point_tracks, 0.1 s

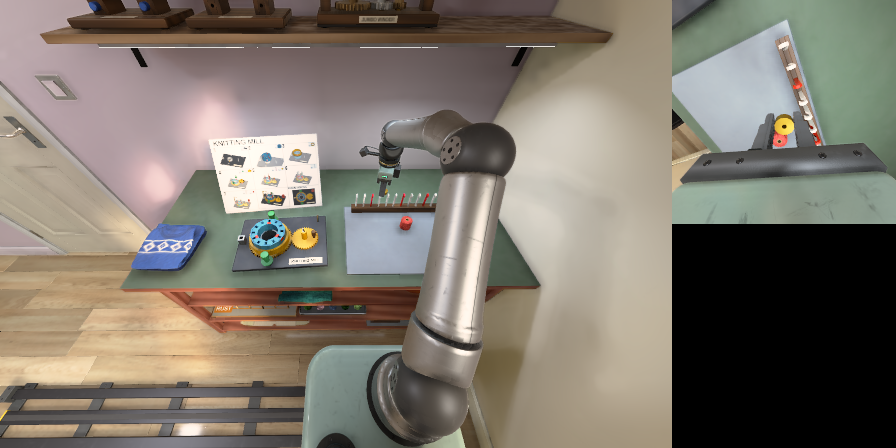R 175 -127 843, 1 64 77, 28 -74 61, 26. Base. Head 0 50. Camera 723, 0 -64 -77
0: (387.1, 162.3, 0.751)
1: (380.6, 193.4, 0.829)
2: (382.5, 185.5, 0.857)
base: (0.000, 0.000, 0.000)
head: (0.002, 0.873)

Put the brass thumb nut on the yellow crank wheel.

0: (377.1, 164.4, 0.738)
1: (373.1, 195.7, 0.816)
2: (372.1, 187.8, 0.844)
